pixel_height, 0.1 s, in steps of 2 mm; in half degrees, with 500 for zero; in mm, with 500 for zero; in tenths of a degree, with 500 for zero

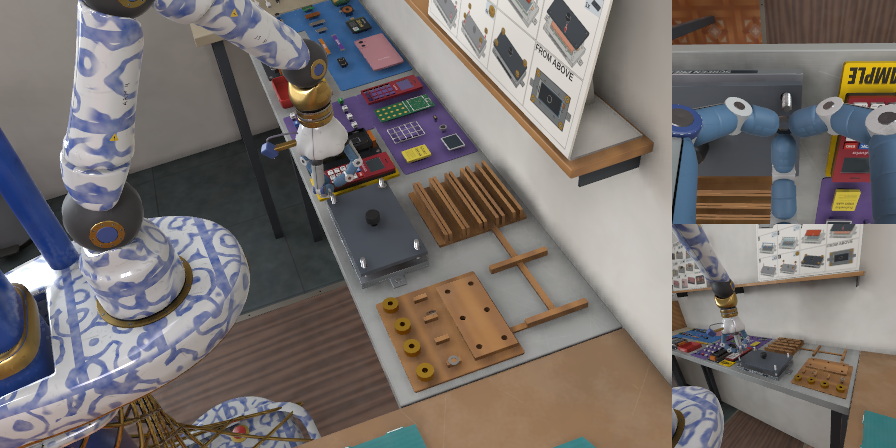R -140 771 929, 0 100 -2, 24 2 97, 9, tips 0 -13 133, 11 6 132, -11 6 133. Base. Camera 1695, -12 68 73, 99 17 0

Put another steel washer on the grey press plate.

R330187460501500500491t500505497i494496496m508496495
